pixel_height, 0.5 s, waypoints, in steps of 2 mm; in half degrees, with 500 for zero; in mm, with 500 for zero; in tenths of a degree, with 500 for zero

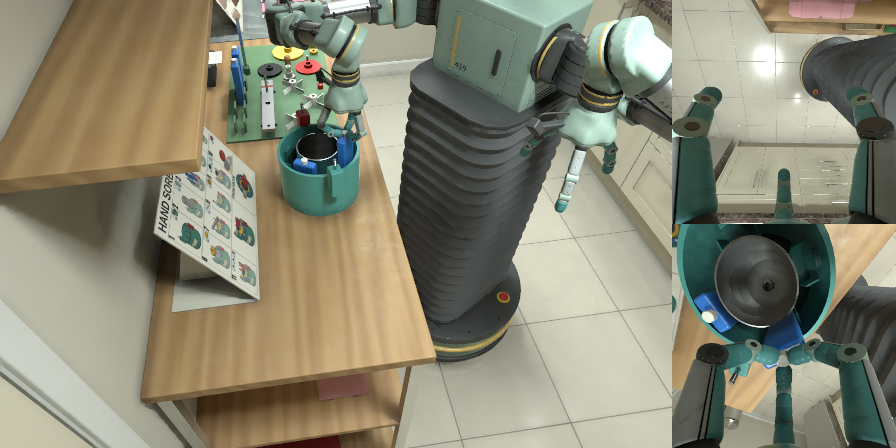R 4 710 902, -1 100 1, 99 1 16, 11, tips 0 -15 131, 12 6 130, -11 6 129. L 392 592 634, 0 100 0, -63 0 78, 142, tips 0 82 147, 71 -41 147, -71 -41 147. Base. Camera 1780, -2 75 66, 100 3 0

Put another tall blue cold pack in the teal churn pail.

R345139528499501499489t500517486i485487485m516486481 L564172594500500500500t500500500i500500500m500500500 B500500501
